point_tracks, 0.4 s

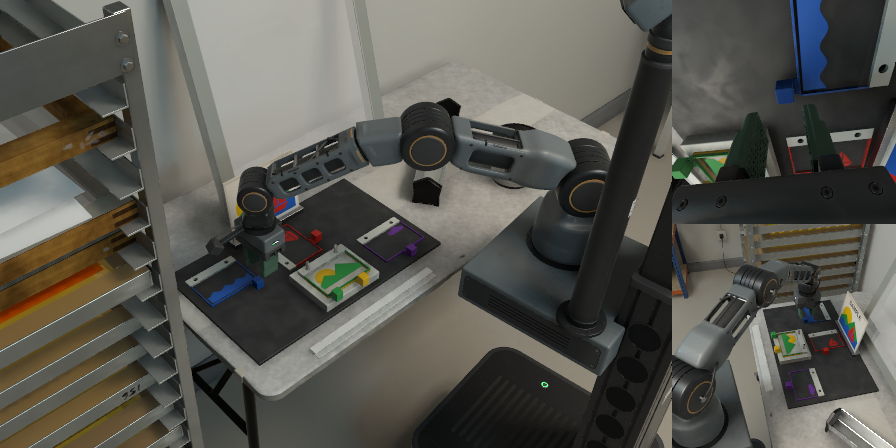R -153 80 1649, 0 76 65, -71 -46 54, 36. Base. Camera 1206, 1 -76 -65
0: (257.4, 217.1, 1.571)
1: (269.7, 268.5, 1.634)
2: (251.9, 255.2, 1.664)
base: (0.000, 0.000, 0.000)

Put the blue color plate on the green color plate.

0: (255.9, 217.0, 1.572)
1: (267.5, 268.7, 1.635)
2: (250.6, 254.8, 1.666)
